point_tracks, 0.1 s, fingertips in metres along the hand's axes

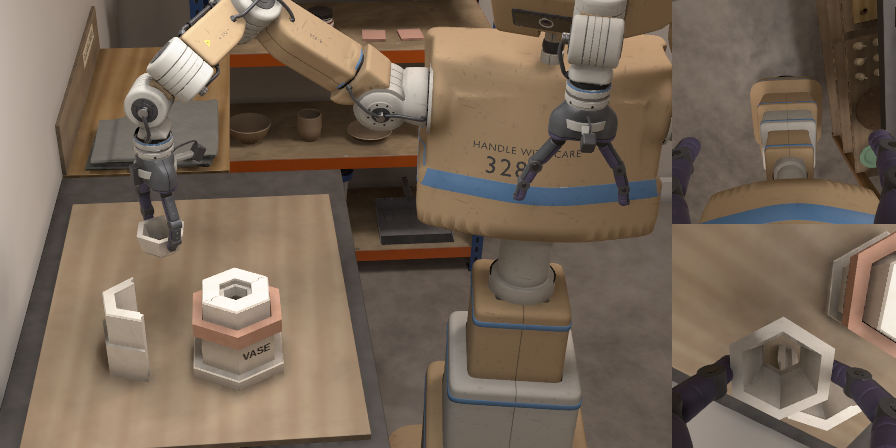R -282 12 1676, -2 83 55, 57 46 -68, 63, tips 0 -42 146, 0 37 147. L 340 -43 1498, -1 84 54, -100 -5 7, 126, tips 0 75 146, 0 -74 147. Base. Camera 1122, 1 -84 -54
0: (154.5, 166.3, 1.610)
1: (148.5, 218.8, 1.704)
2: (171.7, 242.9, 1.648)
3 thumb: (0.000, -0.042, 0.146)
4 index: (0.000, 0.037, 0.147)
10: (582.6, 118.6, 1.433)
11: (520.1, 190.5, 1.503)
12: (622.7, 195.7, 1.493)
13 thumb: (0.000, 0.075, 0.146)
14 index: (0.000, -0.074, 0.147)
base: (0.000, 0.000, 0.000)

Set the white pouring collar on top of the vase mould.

0: (180.9, 175.4, 1.581)
1: (176.3, 231.2, 1.669)
2: (196.9, 251.0, 1.622)
3 thumb: (0.000, -0.026, 0.144)
4 index: (0.000, 0.012, 0.141)
10: (582.8, 118.7, 1.433)
11: (520.2, 190.6, 1.503)
12: (622.8, 195.7, 1.493)
